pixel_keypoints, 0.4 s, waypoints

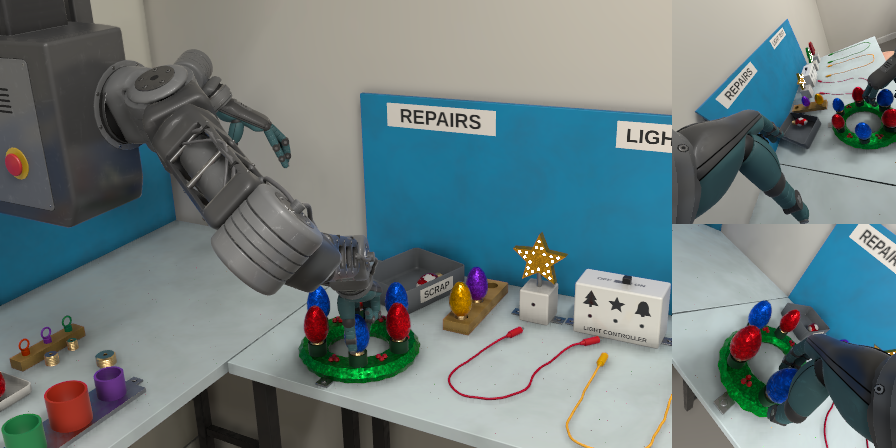R 37 197 1461, 7 93 36, 25 -36 90, 53, tips 15 13 124, 24 80 125, 6 81 125, -10 40 66. L -161 -120 1678, 8 94 34, -99 11 -7, 96, tips 15 12 123, 21 -106 124, 4 -106 125, -13 -107 122. Camera 1610, -6 -93 -36

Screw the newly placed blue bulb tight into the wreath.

R516573500526680498514650502t500500500i500501500m500501500r500500499 L413323500
